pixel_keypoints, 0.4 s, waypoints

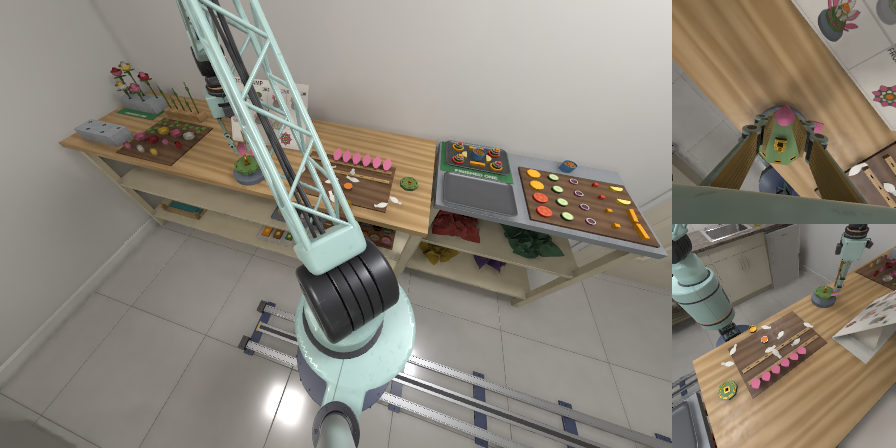R -436 -355 1029, -2 59 81, 90 -34 28, 37. Base. Camera 745, 0 -58 -81

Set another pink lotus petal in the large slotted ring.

R397349507403387511408385501
